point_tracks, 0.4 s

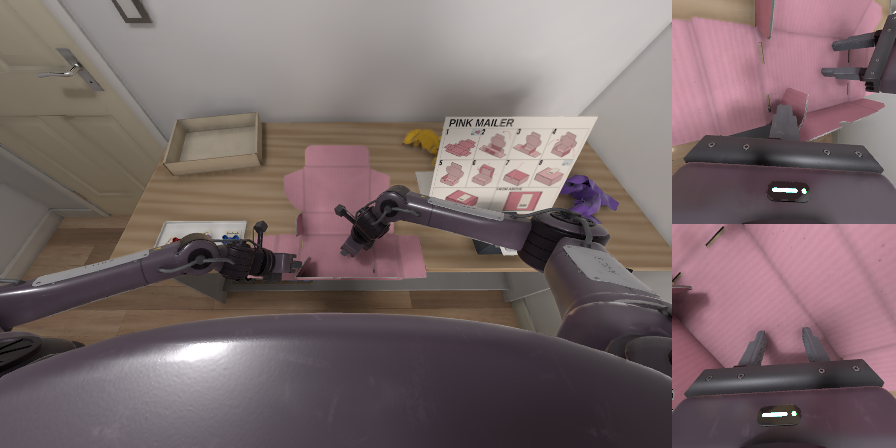R 43 69 759, -23 35 91, 55 -72 42, 52. L -113 119 681, 49 20 85, 87 -7 -49, 0. Base. Head 0 60. Camera 1552, 0 -50 -87
0: (360.4, 232.9, 0.650)
1: (342.2, 252.9, 0.744)
2: (353.8, 236.0, 0.774)
10: (265.7, 261.3, 0.579)
11: (299.0, 263.7, 0.676)
12: (293.6, 263.6, 0.686)
base: (0.000, 0.000, 0.000)
head: (0.001, 1.047)

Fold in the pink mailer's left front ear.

0: (360.6, 235.5, 0.660)
1: (342.7, 255.2, 0.753)
2: (354.0, 238.3, 0.784)
10: (285.2, 270.5, 0.577)
11: (314.5, 275.1, 0.673)
12: (308.6, 274.7, 0.683)
